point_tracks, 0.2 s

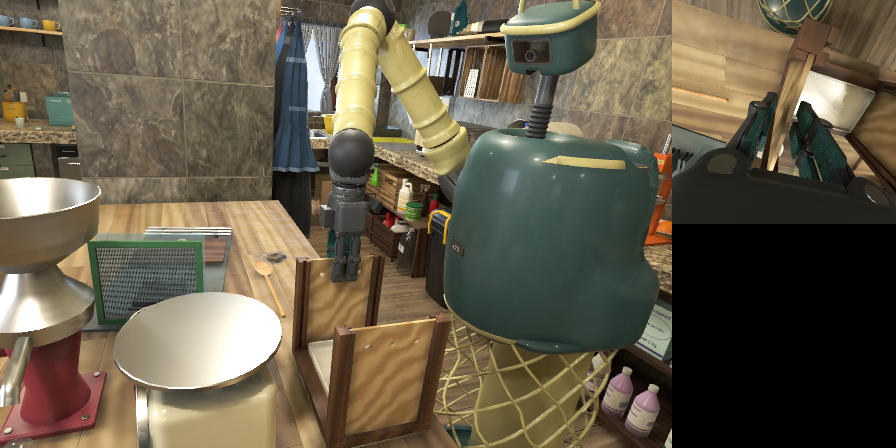R 11 89 823, -7 94 33, 31 34 -89, 28. Base. Camera 557, 8 -94 -34
0: (345.4, 210.5, 0.782)
1: (336.6, 262.3, 0.844)
2: (344.4, 272.7, 0.801)
base: (0.000, 0.000, 0.000)

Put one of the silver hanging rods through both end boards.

0: (346.3, 200.8, 0.776)
1: (337.3, 253.6, 0.837)
2: (345.2, 263.7, 0.795)
